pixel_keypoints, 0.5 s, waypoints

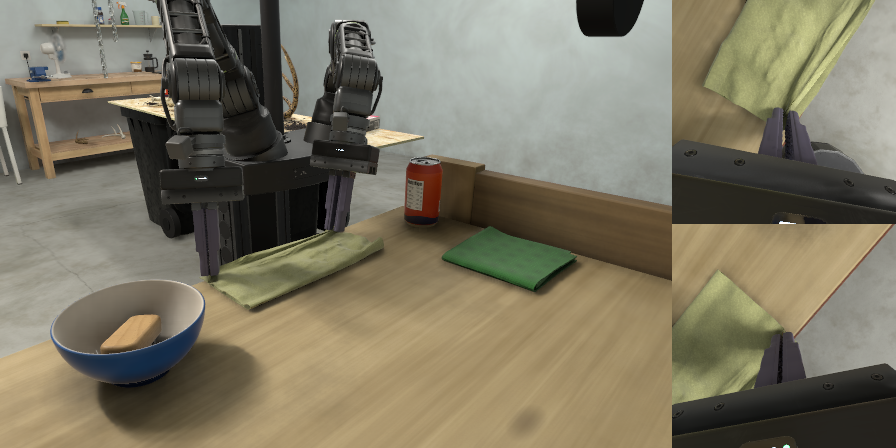R -185 62 733, 4 99 12, -99 6 -14, 2. L -1 0 890, -14 99 8, -90 -16 41, 7. Camera 339, 0 -93 -36

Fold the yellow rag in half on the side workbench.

R367439500384560502359561499 L506398502487495505507499499
